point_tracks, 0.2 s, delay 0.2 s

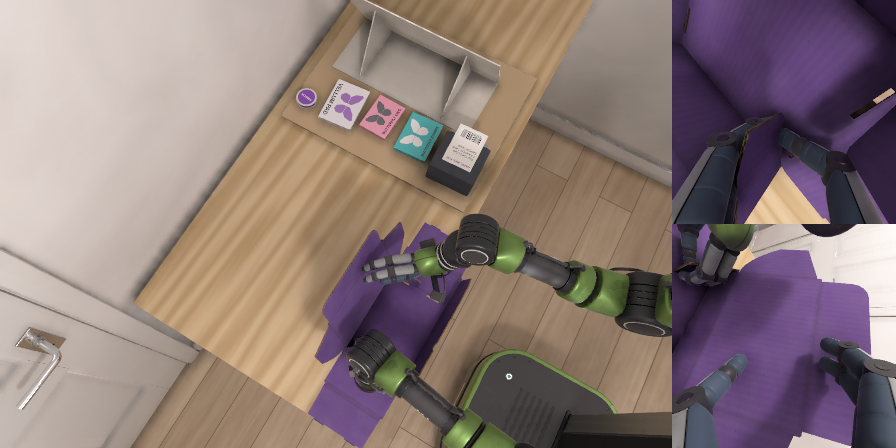R 90 110 1174, -89 29 35, -42 -23 -88, 79, tips 0 -49 145, 12 47 147, -12 46 147. L 65 296 1306, -4 -11 99, 8 99 11, 0, tips 0 1 141, 12 -12 147, -12 -12 147. Base. Camera 2144, 0 -33 -94
0: (432.8, 260.4, 1.133)
1: (385.9, 279.0, 1.218)
2: (369.4, 271.8, 1.131)
3: (0.000, -0.049, 0.145)
4: (0.012, 0.047, 0.147)
5: (-0.012, 0.046, 0.147)
10: (368.0, 369.2, 1.187)
11: (363.2, 354.6, 1.307)
12: (362.5, 346.2, 1.305)
13: (0.000, 0.001, 0.141)
14: (0.012, -0.012, 0.147)
15: (-0.012, -0.012, 0.147)
base: (0.000, 0.000, 0.000)

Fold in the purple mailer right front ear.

0: (412.4, 250.9, 1.156)
1: (368.0, 269.8, 1.242)
2: (350.0, 262.0, 1.154)
4: (0.012, 0.048, 0.147)
5: (-0.012, 0.049, 0.146)
10: (367.9, 368.7, 1.206)
11: (363.4, 354.9, 1.326)
12: (362.7, 346.6, 1.324)
13: (0.000, -0.004, 0.140)
14: (0.012, 0.003, 0.143)
15: (-0.012, 0.000, 0.142)
